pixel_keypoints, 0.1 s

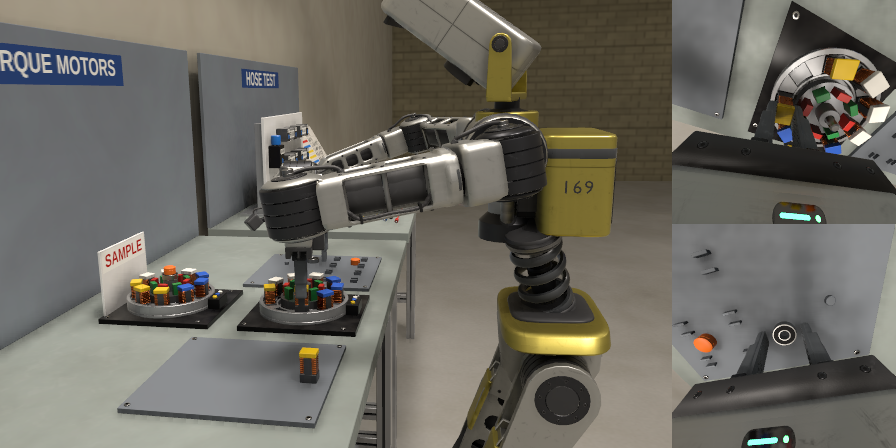R -58 82 1585, 2 98 21, -99 -2 17, 46. L -64 121 1156, 2 98 21, 0 -21 98, 22. Base. Camera 422, -2 -98 -21

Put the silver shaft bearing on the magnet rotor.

R475478500481548503472548498 L463508501465599492464604511 B500500500
